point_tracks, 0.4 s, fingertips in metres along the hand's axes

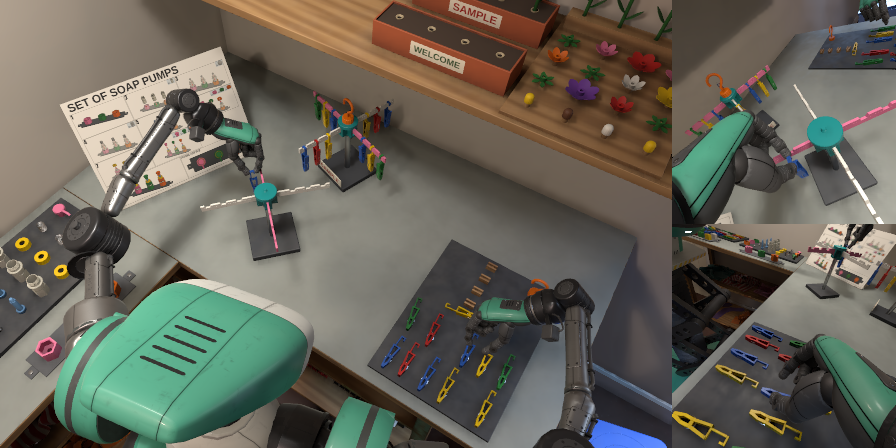R 298 253 1161, -27 79 55, -85 -46 25, 10, tips 15 29 124, 15 65 126, 6 44 75, -10 41 66, -21 39 60. L -198 -128 1297, 10 74 67, -97 23 -11, 0, tips 16 -36 124, 16 -58 125, 6 -45 62, -10 -43 56, -22 -42 50. Base. Camera 1181, 0 -58 -82
0: (502.6, 303.1, 1.095)
1: (484.3, 347.8, 1.157)
2: (471.2, 340.5, 1.165)
3 thumb: (0.015, 0.029, 0.124)
4 index: (0.015, 0.065, 0.126)
5 middle: (0.006, 0.044, 0.075)
6 ring: (-0.010, 0.041, 0.066)
7 little: (-0.021, 0.039, 0.060)
10: (239.0, 123.8, 1.217)
11: (245.7, 168.9, 1.296)
12: (254.2, 167.0, 1.298)
13 thumb: (0.016, -0.036, 0.124)
14 index: (0.016, -0.058, 0.125)
15 middle: (0.006, -0.045, 0.062)
16 ring: (-0.010, -0.043, 0.056)
17 little: (-0.022, -0.042, 0.050)
base: (0.000, 0.000, 0.000)

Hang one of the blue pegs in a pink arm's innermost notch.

0: (509.7, 316.1, 1.126)
1: (491.9, 362.8, 1.177)
2: (479.2, 355.3, 1.187)
7 little: (-0.022, 0.039, 0.059)
10: (238.9, 123.7, 1.217)
11: (245.7, 168.8, 1.296)
12: (254.1, 166.9, 1.298)
13 thumb: (0.018, -0.048, 0.120)
14 index: (0.018, -0.048, 0.122)
